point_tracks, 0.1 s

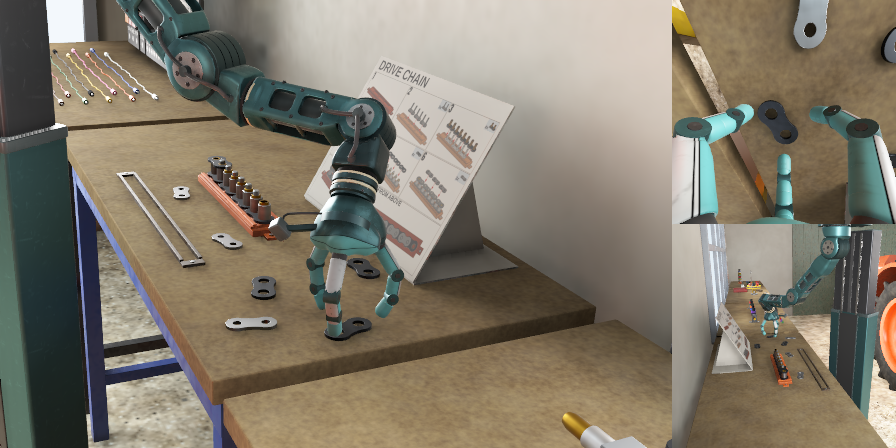R 13 114 1178, -3 94 35, 30 -33 90, 78, tips 0 -49 152, 37 22 154, -43 25 152. Base. Camera 551, 4 -93 -35
0: (348.3, 224.3, 1.135)
1: (334.1, 324.0, 1.134)
2: (355.1, 293.7, 1.222)
3: (0.000, -0.049, 0.152)
4: (0.037, 0.022, 0.154)
5: (-0.043, 0.025, 0.152)
base: (0.000, 0.000, 0.000)

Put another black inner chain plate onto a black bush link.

0: (348.3, 224.3, 1.135)
1: (334.5, 323.6, 1.135)
2: (354.7, 294.3, 1.220)
3: (0.000, -0.048, 0.153)
4: (0.032, 0.019, 0.154)
5: (-0.043, 0.024, 0.152)
